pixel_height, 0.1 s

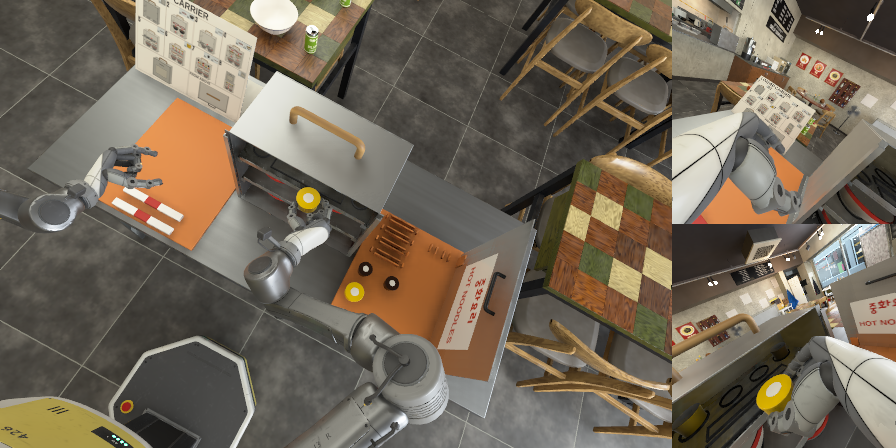R 67 781 331, -8 46 89, 99 -8 12, 33, tips 13 16 134, 16 82 135, 7 49 68, -11 47 60. L -314 801 408, 85 46 28, 32 -1 -95, 40, tips 12 -12 134, 16 -90 136, 7 -47 80, -11 -43 71. Base. Camera 1077, 16 93 33, 99 -17 0

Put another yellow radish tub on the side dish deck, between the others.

R303192299500501500485t502522496i502478496m500499500r500500500 L153166277t500500500i500500500m500500500r500499500 B500500500
